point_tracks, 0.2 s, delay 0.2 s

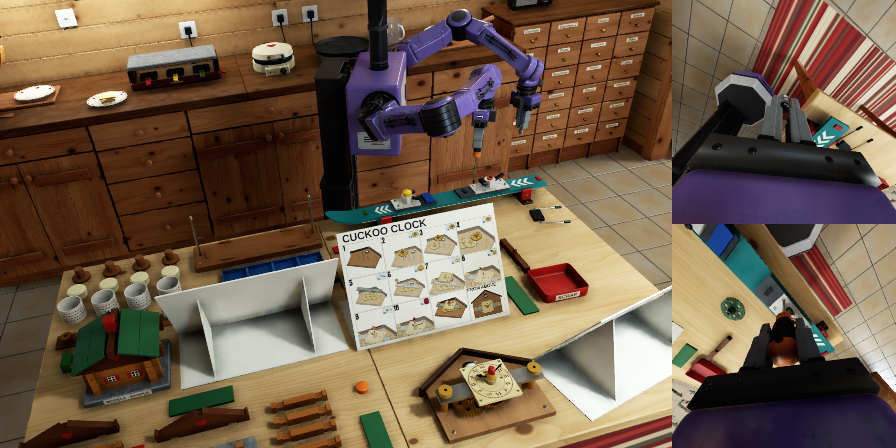R 457 -267 1820, 3 81 58, 28 -57 77, 33. L 675 -361 2046, 7 82 57, 57 44 -69, 12. Base. Camera 1078, -6 -82 -57
0: (481.1, 105.4, 1.750)
1: (476.0, 143.9, 1.799)
2: (477.4, 136.5, 1.840)
10: (525.1, 92.1, 1.978)
11: (524.5, 125.0, 2.035)
12: (517.4, 122.2, 2.057)
base: (0.000, 0.000, 0.000)

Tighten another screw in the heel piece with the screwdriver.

0: (480.9, 107.9, 1.754)
1: (476.3, 143.9, 1.816)
2: (476.8, 141.0, 1.832)
10: (525.2, 92.0, 1.978)
11: (523.2, 124.4, 2.039)
12: (518.8, 122.6, 2.053)
